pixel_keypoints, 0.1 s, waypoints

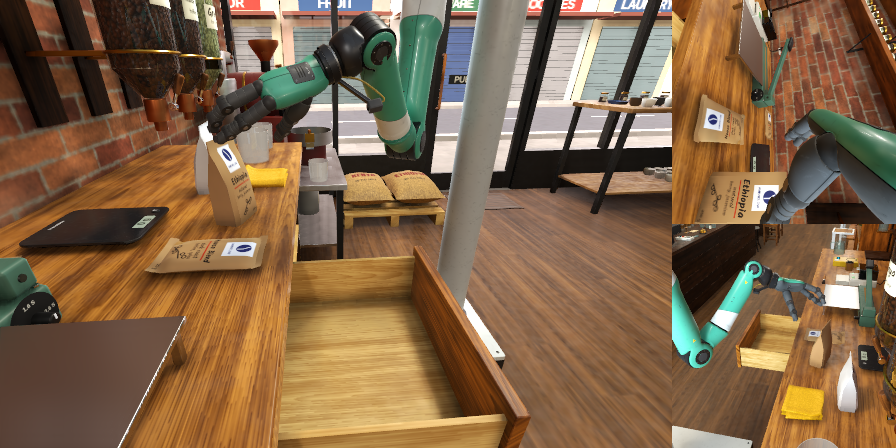R -155 -169 588, -66 46 59, -57 19 -80, 119, tips 21 -14 152, 30 130 154, 6 130 155. Camera 1182, -1 -90 -44

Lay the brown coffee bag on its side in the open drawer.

R468321538447376527397378521t500500500i500500500m500500500
